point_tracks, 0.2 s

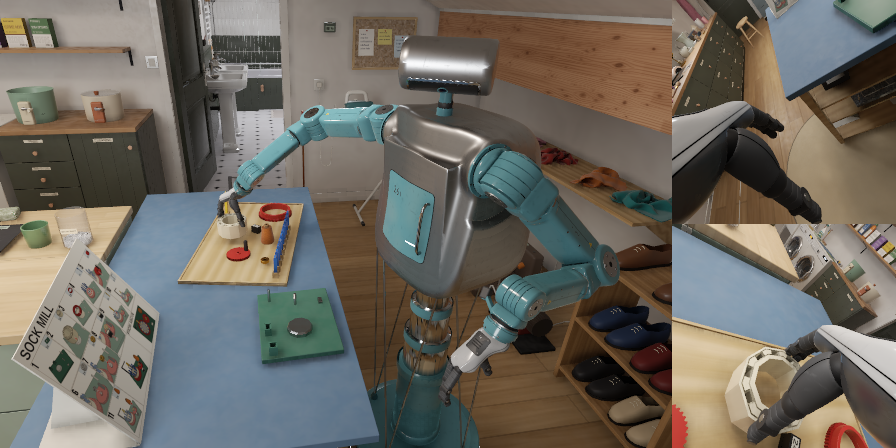R -376 -16 1579, -1 89 45, -82 -26 50, 96, tips 15 -9 124, 21 103 125, 4 101 126. L 271 331 910, 10 84 53, 88 -33 35, 96, tips 15 12 123, 21 -106 124, 4 -106 125. Base. Camera 794, 1 -89 -45
0: (227.0, 187.7, 1.525)
1: (242.0, 222.9, 1.550)
2: (219.3, 214.5, 1.608)
3: (0.015, -0.009, 0.124)
4: (0.021, 0.103, 0.125)
5: (0.004, 0.101, 0.126)
10: (468.9, 342.1, 0.847)
11: (486.6, 370.1, 0.931)
12: (443.2, 395.4, 0.890)
13: (0.015, 0.012, 0.123)
14: (0.021, -0.106, 0.124)
15: (0.004, -0.106, 0.125)
base: (0.000, 0.000, 0.000)

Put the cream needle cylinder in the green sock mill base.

0: (229.4, 184.6, 1.490)
1: (244.5, 219.3, 1.525)
2: (220.9, 213.6, 1.563)
3: (0.016, 0.021, 0.128)
4: (0.021, 0.085, 0.129)
5: (0.004, 0.087, 0.126)
10: (469.2, 342.2, 0.847)
11: (486.9, 370.2, 0.930)
12: (443.5, 395.5, 0.890)
